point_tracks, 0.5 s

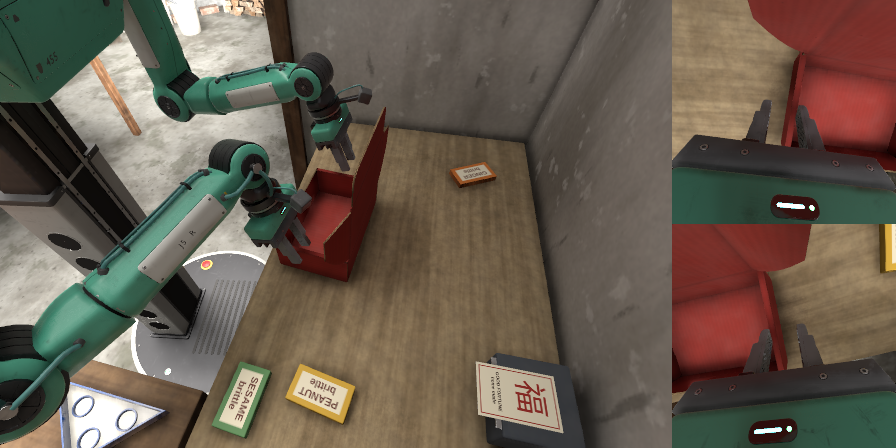R -71 48 644, 37 67 65, -35 74 -57, 32. L 27 -151 796, 36 67 65, -33 74 -58, 32. Base. Camera 633, -3 -63 -78
0: (267.3, 204.0, 0.567)
1: (303.7, 237.7, 0.659)
2: (292.7, 259.0, 0.629)
10: (327.4, 115.3, 0.718)
11: (342.8, 166.6, 0.781)
12: (349.5, 152.9, 0.811)
base: (0.000, 0.000, 0.000)

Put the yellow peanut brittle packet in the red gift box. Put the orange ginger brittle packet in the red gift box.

0: (245.1, 268.1, 0.475)
1: (283.8, 285.0, 0.589)
2: (259.7, 333.9, 0.535)
10: (355.3, 79.9, 0.772)
11: (367.8, 129.1, 0.844)
12: (368.6, 117.0, 0.875)
base: (0.000, 0.000, 0.001)
